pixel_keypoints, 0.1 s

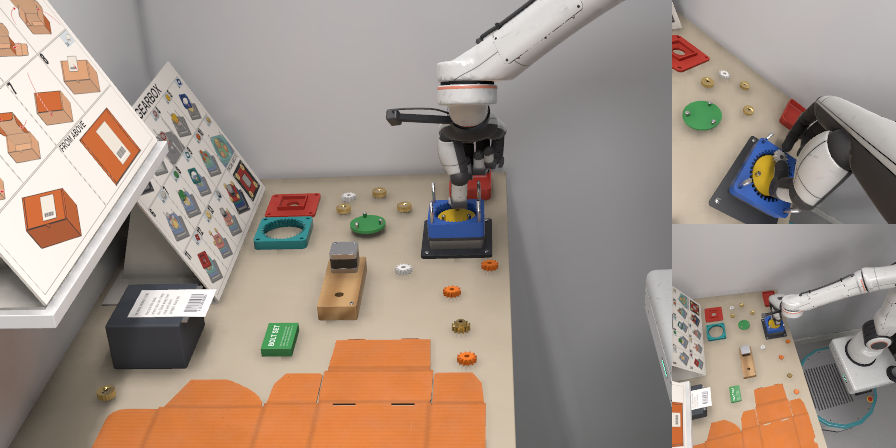R 207 -40 1879, 9 89 46, 10 -46 88, 8, tips 24 44 155, 25 85 158, 9 62 96, -14 59 85, -30 57 77. Base. Camera 1677, -9 -89 -44

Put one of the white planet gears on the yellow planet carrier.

R619366500621468502621460498t500503499i501496498m500500500r500500500l501500500
